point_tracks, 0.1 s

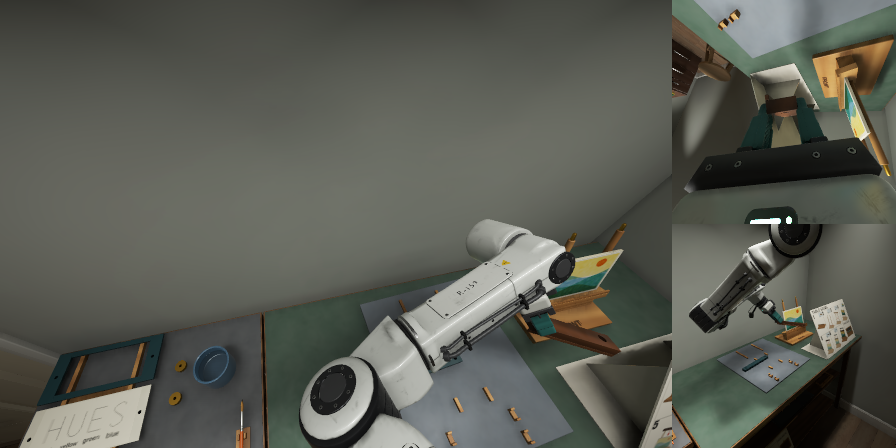R 409 192 508, 61 70 36, 11 -53 84, 36. Base. Camera 721, 0 -68 -73
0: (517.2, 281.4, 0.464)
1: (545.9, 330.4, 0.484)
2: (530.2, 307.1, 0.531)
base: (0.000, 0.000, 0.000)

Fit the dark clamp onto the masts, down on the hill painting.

0: (533.8, 257.0, 0.466)
1: (556.6, 296.8, 0.504)
2: (550.2, 289.1, 0.521)
